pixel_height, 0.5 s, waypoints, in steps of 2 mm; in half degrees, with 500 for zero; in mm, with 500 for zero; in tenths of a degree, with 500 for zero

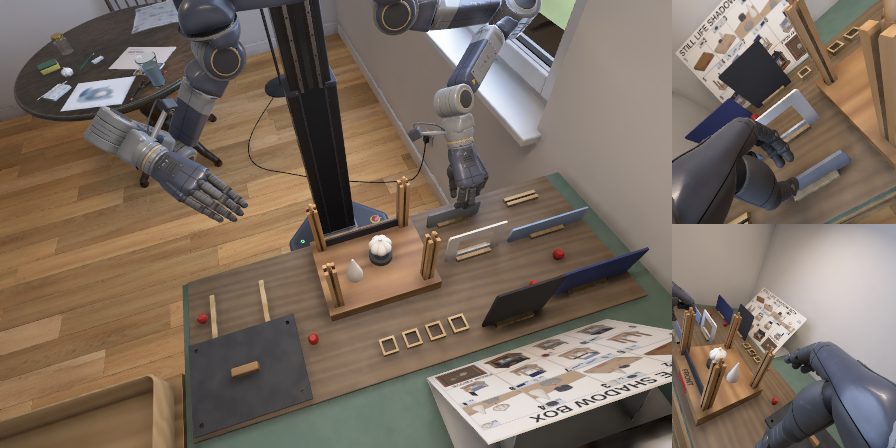R -290 551 482, 41 91 -2, 73 -34 -60, 96, tips 15 -12 123, 21 106 124, 4 106 125, -13 107 122, -28 104 102. L 216 755 603, 0 100 -1, -27 1 96, 19, tips 15 -30 124, 23 -64 125, 7 -64 125, -10 -40 66, -22 -40 59. Base. Camera 1708, -10 80 59, 99 12 0

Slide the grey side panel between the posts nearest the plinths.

R225199578 L454209453500500499500t500500500r500499500l500500499 B500500500
